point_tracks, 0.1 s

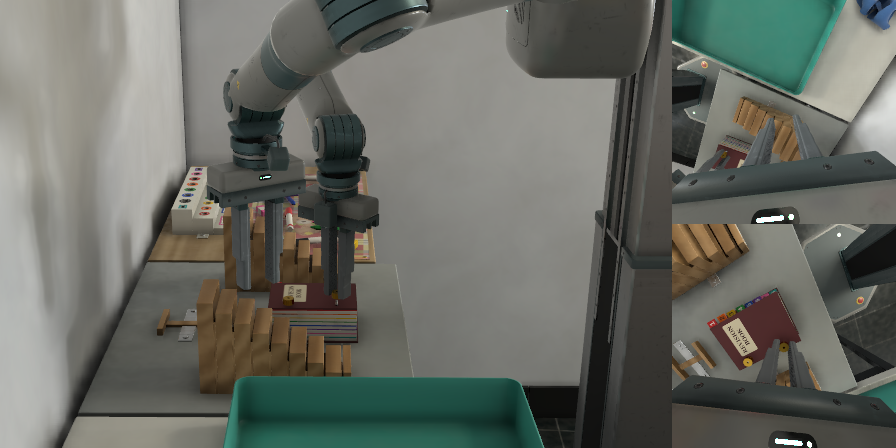R 2 107 1654, -1 94 34, 81 21 -55, 17. L -109 73 1402, -1 94 35, -84 17 -51, 34. Base. Camera 760, 1 -94 -34
0: (336.9, 219.6, 1.613)
1: (327.4, 285.1, 1.664)
2: (345.4, 290.5, 1.644)
10: (256.0, 193.7, 1.361)
11: (240.0, 278.7, 1.388)
12: (273.9, 271.0, 1.416)
base: (0.000, 0.000, 0.000)

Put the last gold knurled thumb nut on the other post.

0: (336.9, 221.2, 1.614)
1: (328.7, 287.1, 1.664)
2: (344.0, 291.6, 1.647)
10: (255.8, 193.6, 1.361)
11: (240.0, 278.7, 1.388)
12: (273.9, 270.9, 1.416)
